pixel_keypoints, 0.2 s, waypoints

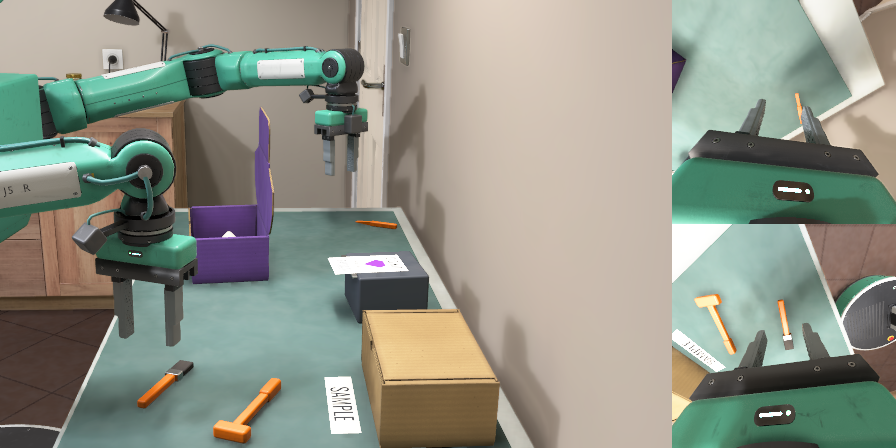R -227 130 994, -3 96 29, -95 -12 28, 53. L 11 -118 1710, -1 97 26, 72 -17 67, 53. Base. Camera 518, 2 -96 -29

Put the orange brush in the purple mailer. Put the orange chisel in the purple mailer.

R310516501341663501289649501 L516339501526419505504429498 B500500500
